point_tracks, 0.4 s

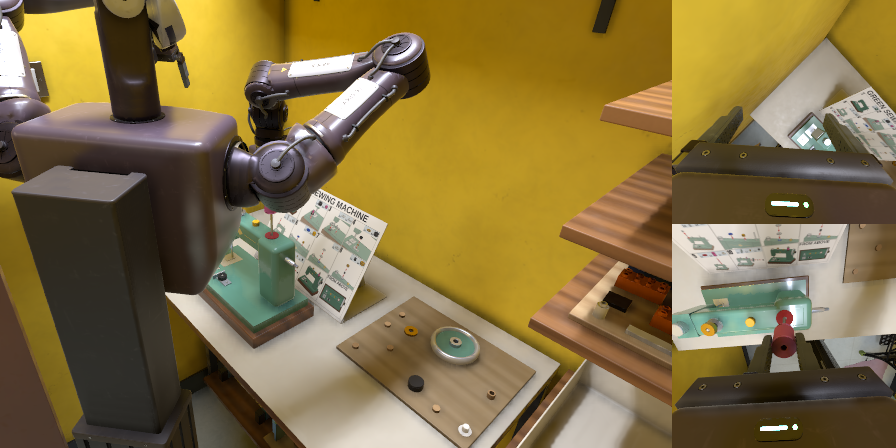R -158 -64 1072, -6 87 48, 68 39 -62, 30. L -470 -394 1218, 0 62 78, 99 10 -7, 110. Base. Camera 822, 6 -87 -48
0: (269.0, 149.3, 1.013)
1: (263.7, 193.0, 1.087)
2: (275.9, 200.3, 1.056)
10: (150.0, 38.3, 1.124)
11: (187.0, 81.4, 1.214)
12: (141.4, 78.0, 1.223)
base: (0.000, 0.000, 0.000)

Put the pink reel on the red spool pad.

0: (269.1, 151.3, 1.017)
1: (267.9, 197.0, 1.081)
2: (272.8, 199.9, 1.068)
10: (150.0, 38.3, 1.124)
11: (186.9, 81.5, 1.214)
12: (141.4, 78.0, 1.223)
